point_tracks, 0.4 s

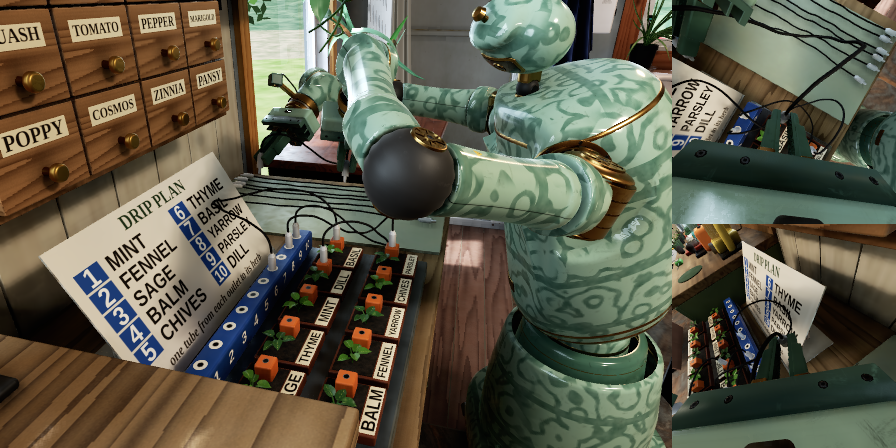R -142 -132 938, -51 76 -40, -76 -18 62, 12. L 20 -109 869, -12 60 79, 99 8 10, 11. Base. Camera 463, -1 -90 -44
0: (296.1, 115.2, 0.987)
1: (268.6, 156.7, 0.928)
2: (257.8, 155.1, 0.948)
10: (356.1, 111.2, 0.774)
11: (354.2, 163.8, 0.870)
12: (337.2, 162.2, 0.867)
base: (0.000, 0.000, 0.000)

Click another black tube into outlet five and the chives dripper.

0: (296.0, 115.2, 0.987)
1: (266.5, 156.4, 0.933)
2: (259.6, 155.4, 0.945)
10: (356.1, 111.2, 0.775)
11: (351.2, 163.4, 0.870)
12: (340.1, 162.4, 0.868)
base: (-0.017, 0.014, 0.055)
